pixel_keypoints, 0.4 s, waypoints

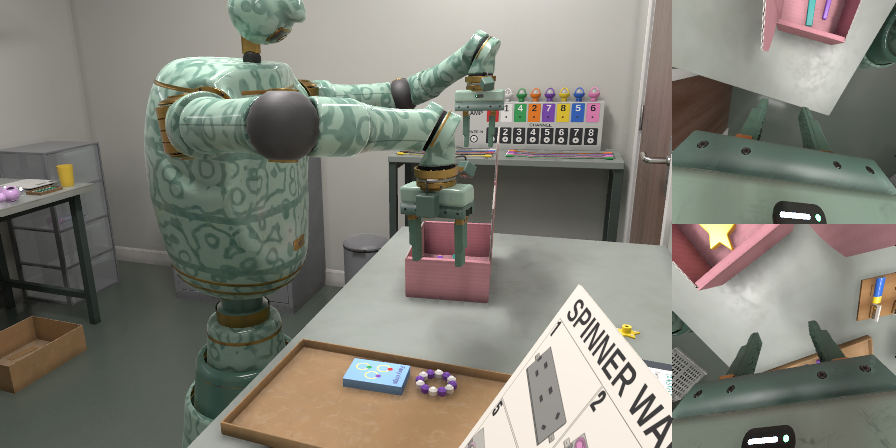R 171 53 956, 7 96 27, 83 9 -56, 66. L 339 -195 1355, 3 98 22, -96 -4 28, 44. Base. Camera 451, -4 -96 -28

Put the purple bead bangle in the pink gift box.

R600501354577605377625633344 L642299500627376500654376500 B500500500
